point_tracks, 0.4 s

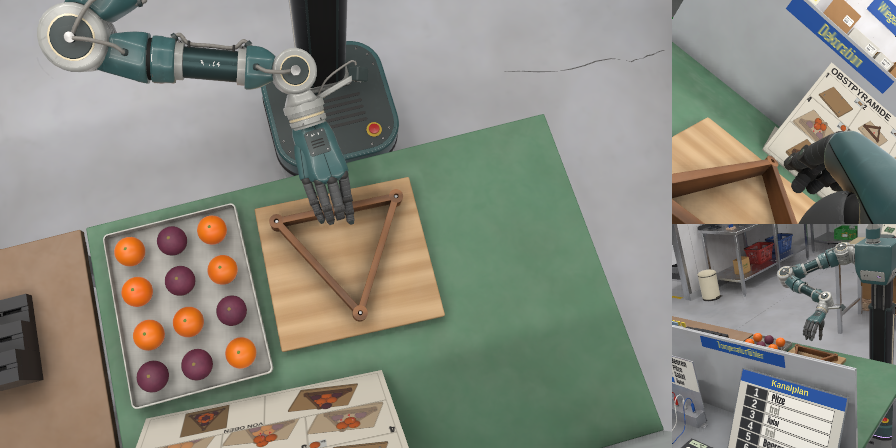R 4 -48 1031, 14 63 77, 29 71 -64, 90, tips 15 -13 123, 19 101 125, 4 83 123, -13 91 123, -28 98 105. Base. Camera 1100, 0 -25 -97
0: (326.8, 144.1, 0.939)
1: (328.3, 173.8, 1.066)
2: (346.9, 217.5, 0.996)
3: (0.015, -0.013, 0.123)
4: (0.019, 0.101, 0.125)
5: (0.004, 0.083, 0.123)
6: (-0.013, 0.091, 0.123)
7: (-0.028, 0.098, 0.105)
base: (0.000, 0.000, 0.000)

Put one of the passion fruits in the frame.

0: (326.7, 144.1, 0.939)
1: (329.9, 177.6, 1.060)
2: (345.0, 213.3, 1.003)
4: (0.016, 0.106, 0.124)
5: (0.006, 0.043, 0.075)
6: (-0.010, 0.040, 0.067)
7: (-0.021, 0.038, 0.063)
